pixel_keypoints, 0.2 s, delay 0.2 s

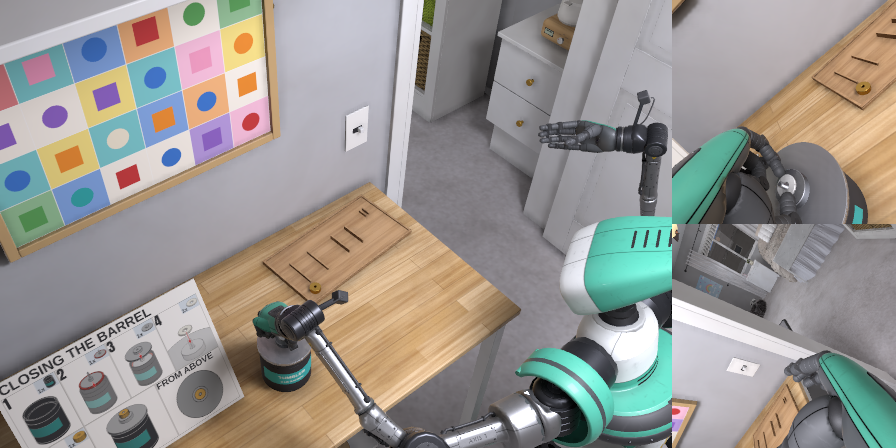R 527 -210 1708, -96 19 -18, -24 -37 90, 96, tips 15 -12 123, 21 106 124, 4 106 125, -13 107 122, -28 104 102. L -114 243 1521, -2 68 73, 59 59 -55, 9, tips 18 -30 107, 18 -63 108, 6 -44 64, -10 -42 57, -21 -41 52. Base. Camera 1394, 1 -69 -72

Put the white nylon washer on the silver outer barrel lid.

R762355500 L444620502449675504443665501t500497498i501505498m500500500r500500500l501501501
